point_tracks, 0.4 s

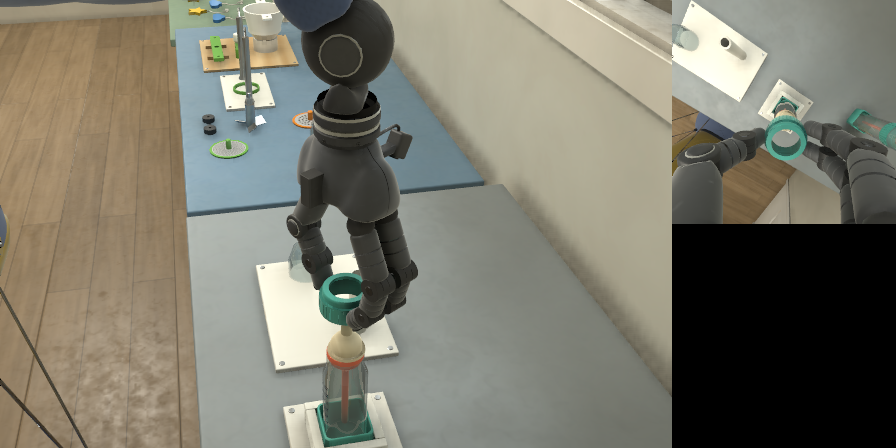R 9 67 752, 0 83 55, 66 42 -62, 45, tips 0 -34 176, 15 34 178, -15 34 178. Camera 699, 0 -84 -55
0: (344.9, 188.2, 0.686)
1: (322.9, 273.7, 0.773)
2: (365.6, 303.7, 0.732)
3: (0.000, -0.034, 0.176)
4: (0.015, 0.034, 0.178)
5: (-0.015, 0.034, 0.178)

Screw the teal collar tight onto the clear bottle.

0: (344.6, 192.0, 0.690)
1: (327.5, 281.0, 0.771)
2: (360.7, 303.9, 0.739)
3: (0.000, -0.016, 0.171)
4: (0.015, 0.018, 0.174)
5: (-0.015, 0.020, 0.174)
